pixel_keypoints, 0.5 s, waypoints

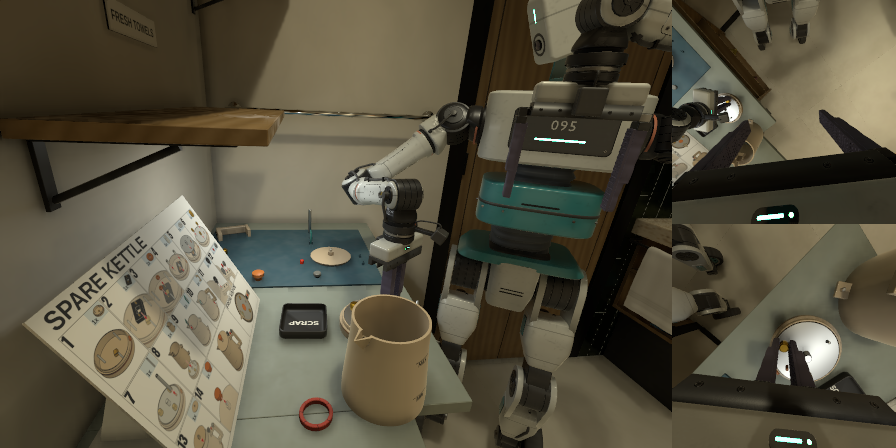R 120 184 726, -5 94 35, -70 22 -68, 17. L 353 -46 520, -5 94 35, 91 18 -36, 128. Base. Camera 1261, 5 -94 -35

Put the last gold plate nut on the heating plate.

R558542496559608503545621488 L740339500 B500500500
